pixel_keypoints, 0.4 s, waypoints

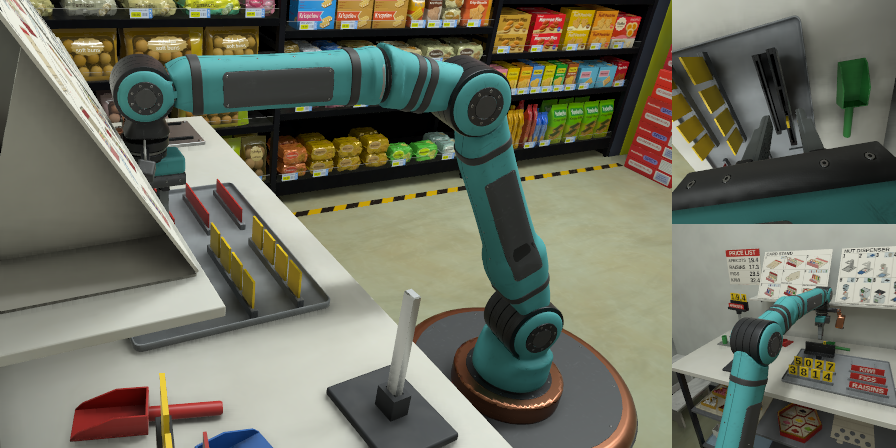R -300 0 1045, -10 87 48, -88 15 -46, 33. Camera 678, 10 -87 -48

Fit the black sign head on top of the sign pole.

R311459531328551528299559531
